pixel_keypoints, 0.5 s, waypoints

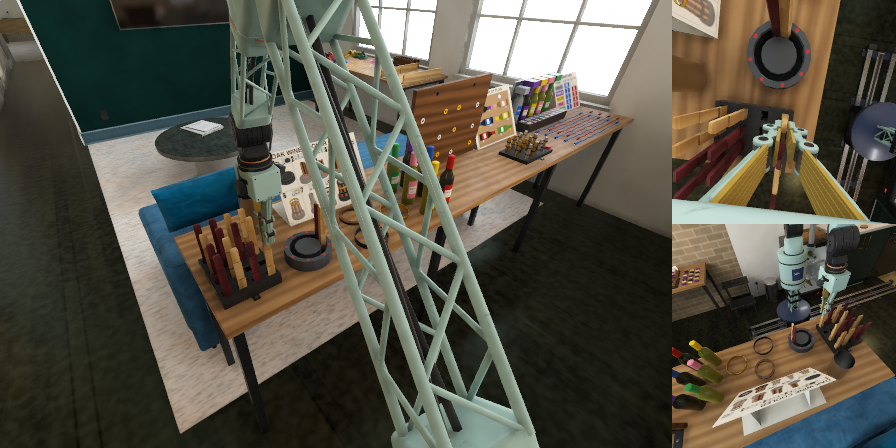R -210 37 1008, 0 80 60, 59 48 -65, 9. Base. Camera 810, 0 -80 -59

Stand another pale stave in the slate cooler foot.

R425460490429508488432513494 B500500500
